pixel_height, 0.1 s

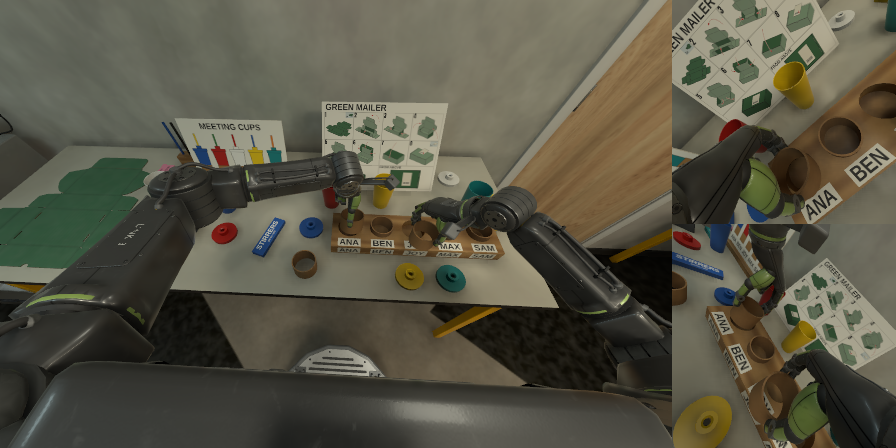R 245 505 342, 0 100 -1, -45 1 89, 64, tips 15 8 124, 23 86 126, 6 86 125, -10 42 56, -22 42 51. L 45 529 418, -3 97 -23, -16 -24 -96, 63, tips 16 -8 125, 24 -87 126, 6 -85 126, -10 -43 56, -22 -41 51. Base. Head 3 54. Camera 632, 0 81 59, 100 0 0

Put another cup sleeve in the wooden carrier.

R425230127500500500485t500515499i499493500m500491499r500499501l500500500 L350214103500500500485t501486500i499508500m500505499r500500500l501501501 B500500500
